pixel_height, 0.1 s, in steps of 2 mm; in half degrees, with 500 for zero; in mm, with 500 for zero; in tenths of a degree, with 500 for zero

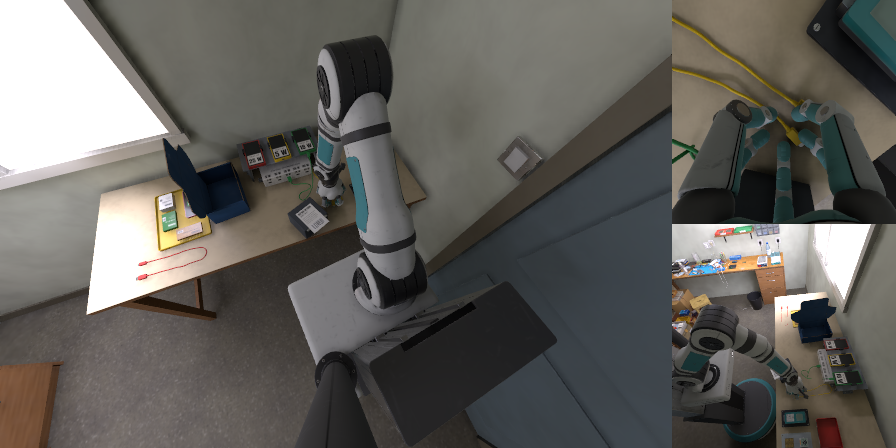R -15 821 561, 6 98 18, 9 17 -98, 39, tips 0 -27 147, 27 -8 146, 16 22 147, -17 22 147, -26 -8 146. Base. Camera 1692, 0 89 46, 100 0 0

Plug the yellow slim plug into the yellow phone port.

R330196435497501505501t500500500i499500500m500500500r501499500l500500500 B500500500
